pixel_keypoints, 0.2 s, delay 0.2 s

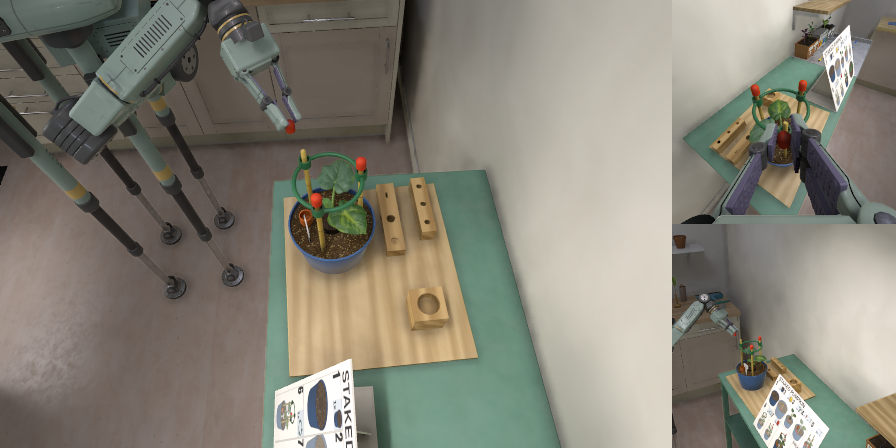R -87 -190 728, 50 85 15, -81 52 -26, 17. Base. Camera 881, -4 -50 -87

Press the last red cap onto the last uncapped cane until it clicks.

R415250497456339493447346499 B500500500
